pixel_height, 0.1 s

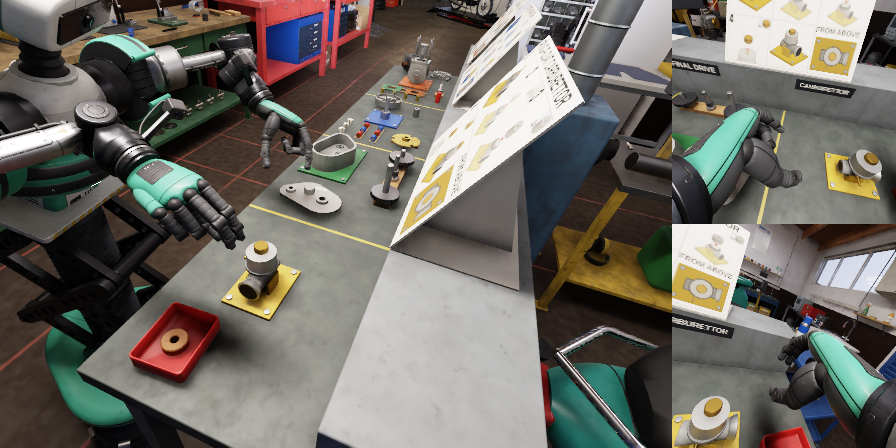R -128 340 384, 55 83 -13, 60 -49 -63, 43, tips 15 18 124, 24 75 125, 6 76 125, -10 41 66, -22 39 59. L -67 372 660, 7 75 -66, -100 1 -10, 46, tips 15 -5 125, 15 -88 126, 6 -44 74, -10 -40 66, -22 -39 59. Camera 537, 6 62 78, 100 -9 0

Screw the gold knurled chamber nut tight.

done
